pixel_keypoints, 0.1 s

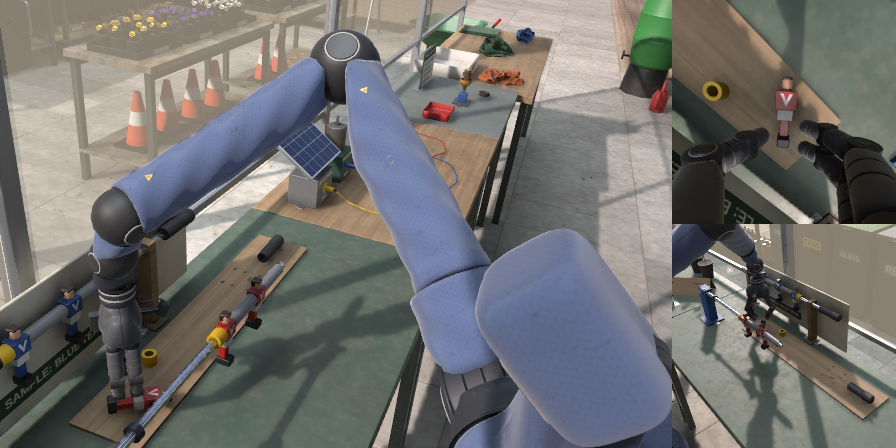R -384 281 1158, -9 87 48, 35 48 -81, 38, tips 0 -31 177, 15 29 178, -15 30 178. Base. Camera 1739, 10 -87 -48

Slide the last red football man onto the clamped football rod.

R286653502289716500292744503t500500500i500500500m500499500 B500500500
